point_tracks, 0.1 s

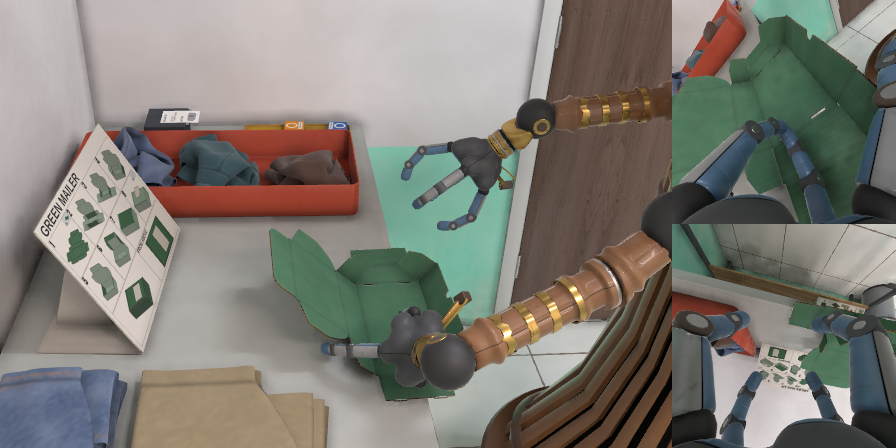R 194 -54 1696, -76 57 32, -29 14 -95, 121, tips 0 -76 179, 65 0 179, 0 65 179, -64 0 179. L 119 210 1436, -16 3 99, 98 -8 16, 195, tips 0 146 157, 7 0 178, 0 -139 161, -6 0 178. Base. Camera 976, 2 -85 -53
0: (470.8, 164.8, 1.657)
1: (431.2, 194.2, 1.762)
2: (419.0, 201.6, 1.629)
3: (0.000, -0.076, 0.179)
4: (0.065, 0.000, 0.179)
5: (0.000, 0.065, 0.179)
6: (-0.064, 0.000, 0.179)
10: (417.6, 346.9, 1.318)
11: (457.1, 332.2, 1.454)
12: (342.2, 344.8, 1.419)
13: (0.000, 0.146, 0.157)
14: (0.007, 0.000, 0.178)
15: (0.000, -0.139, 0.161)
16: (-0.006, 0.000, 0.178)
base: (0.000, 0.000, 0.000)

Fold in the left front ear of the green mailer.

0: (471.3, 165.0, 1.658)
1: (430.9, 194.9, 1.754)
2: (420.4, 201.3, 1.639)
3: (0.000, -0.065, 0.179)
4: (0.053, 0.000, 0.179)
5: (0.000, 0.053, 0.179)
6: (-0.052, 0.000, 0.179)
10: (416.7, 342.0, 1.330)
11: (454.8, 327.8, 1.467)
12: (341.4, 340.2, 1.430)
14: (-0.032, 0.000, 0.145)
16: (0.033, 0.000, 0.144)
